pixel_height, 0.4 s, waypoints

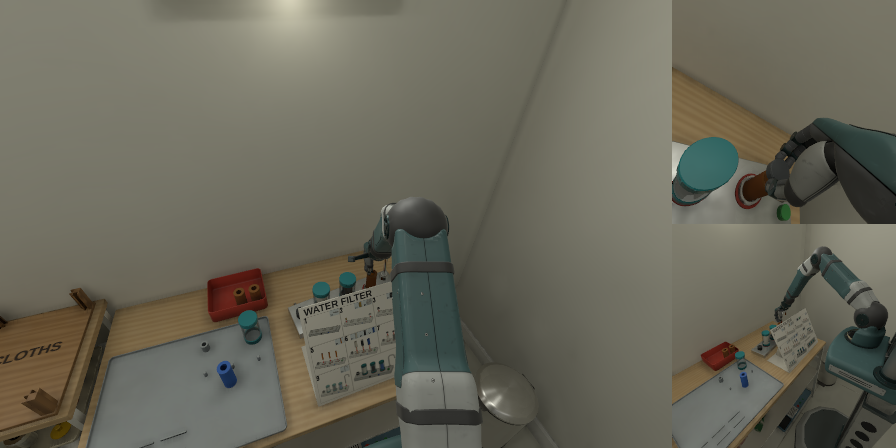R 114 777 731, 0 100 0, 0 0 100, 26, tips 15 26 124, 21 67 125, 4 66 125. Base. Camera 940, 0 62 78, 100 0 0

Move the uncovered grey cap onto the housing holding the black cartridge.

R348272167500487500485t501509498i500494498m500497499 B500500500
